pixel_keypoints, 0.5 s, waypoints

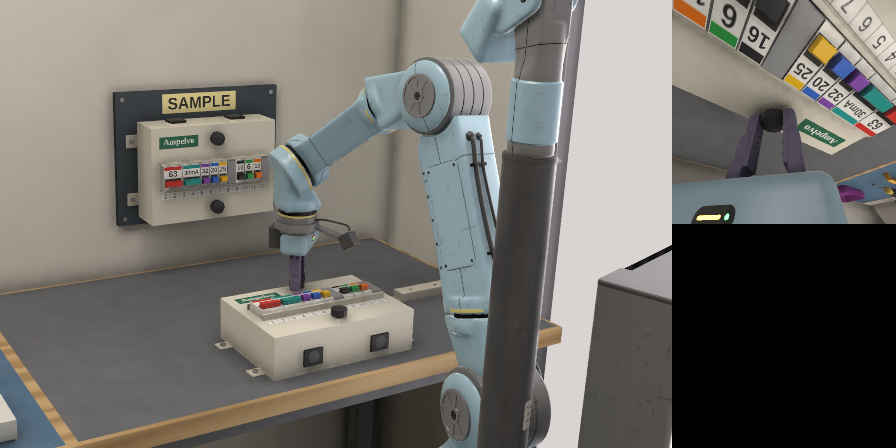R -65 94 1553, -3 96 29, -19 28 -94, 23. Base. Camera 621, 4 -96 -28

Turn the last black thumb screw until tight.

R455477505464580496442583514 B500500500
